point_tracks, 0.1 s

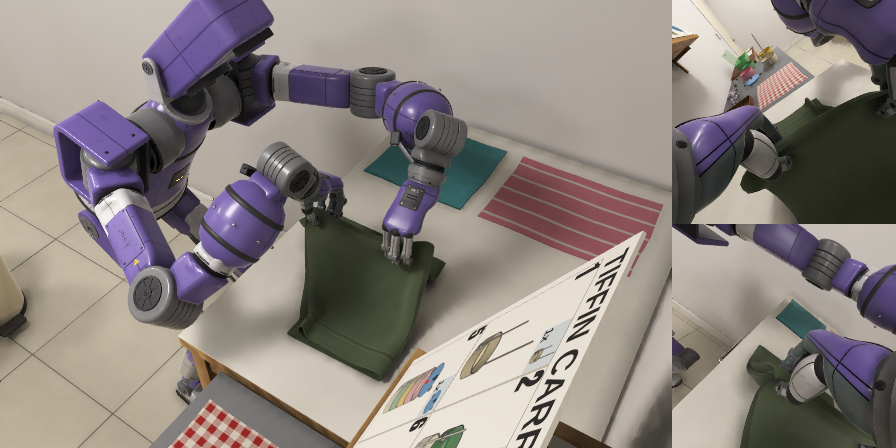R -33 -11 1205, 3 73 68, 53 -59 61, 4, tips 15 41 123, 22 60 125, 4 60 124, -13 57 122. L 113 47 1135, 3 73 68, 53 -59 61, 3, tips 17 -43 121, 19 -62 125, 4 -60 124, -13 -57 122. Base. Camera 1744, -3 -73 -68
0: (314.6, 167.6, 1.124)
1: (314.2, 221.1, 1.198)
2: (321.2, 213.7, 1.213)
3: (0.015, 0.041, 0.123)
4: (0.022, 0.060, 0.125)
5: (0.004, 0.060, 0.124)
6: (-0.013, 0.057, 0.122)
10: (400.5, 198.6, 1.053)
11: (400.5, 245.4, 1.142)
12: (394.6, 253.1, 1.128)
13: (0.017, -0.043, 0.121)
14: (0.019, -0.062, 0.125)
15: (0.004, -0.060, 0.124)
16: (-0.013, -0.057, 0.122)
base: (0.000, 0.000, 0.000)

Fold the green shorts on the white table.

0: (313.9, 158.6, 1.110)
1: (314.1, 212.6, 1.186)
2: (319.9, 206.6, 1.198)
3: (0.018, 0.065, 0.111)
4: (0.020, 0.044, 0.119)
5: (0.004, 0.054, 0.122)
6: (-0.013, 0.055, 0.122)
10: (401.0, 189.7, 1.040)
11: (400.6, 238.1, 1.128)
12: (395.4, 244.9, 1.116)
13: (0.019, -0.064, 0.111)
14: (0.020, -0.044, 0.118)
15: (0.004, -0.053, 0.121)
16: (-0.013, -0.056, 0.121)
